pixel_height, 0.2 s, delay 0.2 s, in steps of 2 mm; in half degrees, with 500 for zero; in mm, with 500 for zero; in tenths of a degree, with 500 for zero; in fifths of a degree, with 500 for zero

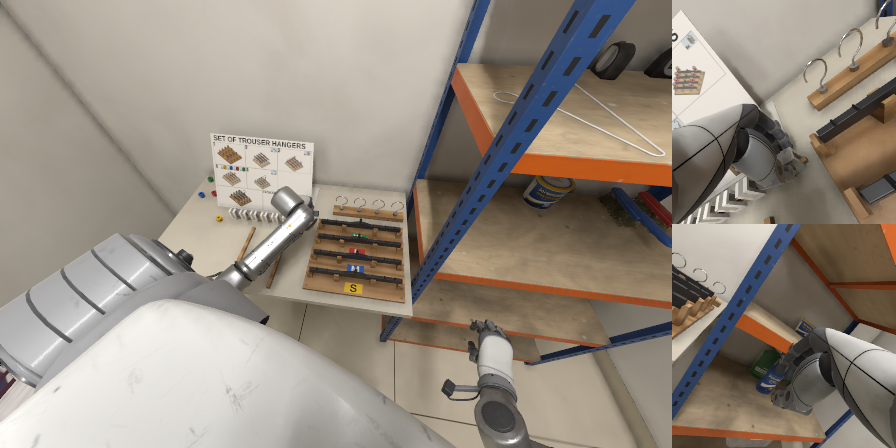R 371 670 151, 23 87 44, 41 -49 77, 26, tips 15 30 134, 25 71 135, 6 72 136, -11 72 131. L -115 698 591, 0 100 0, -16 0 -99, 21, tips 15 -32 134, 26 -68 136, 7 -69 135, -11 -43 71. Base. Head 33 51. Camera 1592, 0 78 63, 100 0 0

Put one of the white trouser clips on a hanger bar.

R473336461500500500501t500500500 L305214460500499500480t504464485i497519492m499517492r500500495 B500500500
